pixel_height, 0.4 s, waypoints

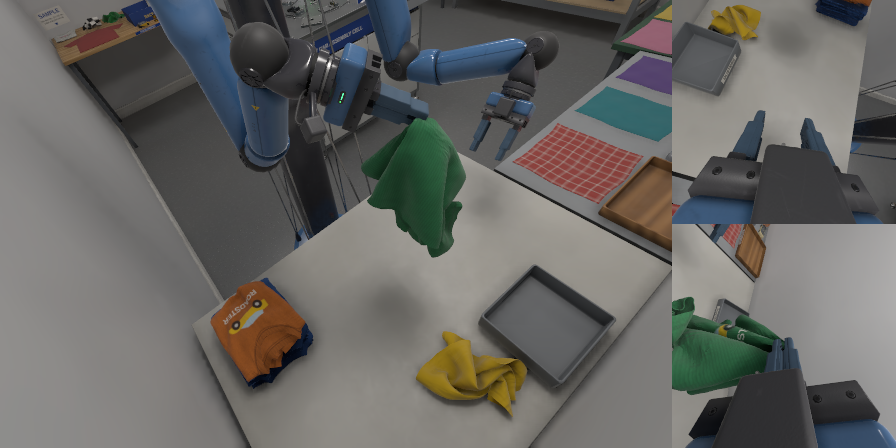R 69 279 401, 89 44 -13, 44 -90 -6, 4. L 275 558 615, -45 76 -47, -73 -1 68, 53. Base. Camera 796, -13 78 61, 99 16 0

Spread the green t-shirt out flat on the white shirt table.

R412113507500482501502 L480154234490508511504 B500500500
